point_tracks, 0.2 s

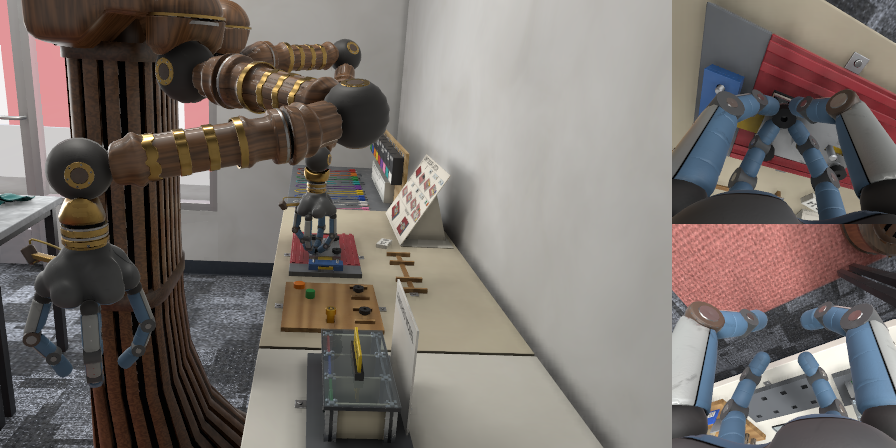R -349 198 820, -5 96 29, 93 -6 37, 60, tips 0 -40 179, 40 0 179, 0 40 179, -40 0 179. L -69 71 1783, -5 95 29, -95 -14 30, 23, tips 0 22 178, 21 0 178, 0 -21 179, -22 -1 179. Base. Camera 644, 5 -96 -29
0: (88.3, 283.1, 0.786)
1: (63.9, 363.8, 0.806)
2: (123.6, 355.5, 0.835)
3: (0.000, -0.040, 0.179)
4: (0.040, 0.000, 0.179)
5: (0.000, 0.040, 0.179)
6: (-0.040, 0.000, 0.179)
10: (314.7, 209.0, 1.747)
11: (306.8, 244.6, 1.789)
12: (319.6, 246.6, 1.776)
13: (0.000, 0.022, 0.178)
14: (0.021, 0.000, 0.178)
15: (0.000, -0.021, 0.179)
16: (-0.022, -0.001, 0.179)
base: (0.000, 0.000, 0.000)

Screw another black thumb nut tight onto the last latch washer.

0: (88.1, 283.1, 0.786)
1: (63.9, 363.8, 0.806)
2: (123.5, 355.4, 0.835)
3: (0.000, -0.039, 0.179)
10: (314.8, 208.5, 1.747)
11: (309.9, 243.9, 1.791)
12: (316.4, 246.3, 1.773)
13: (0.000, 0.009, 0.172)
14: (0.003, 0.000, 0.168)
15: (-0.001, -0.001, 0.168)
16: (-0.001, 0.000, 0.167)
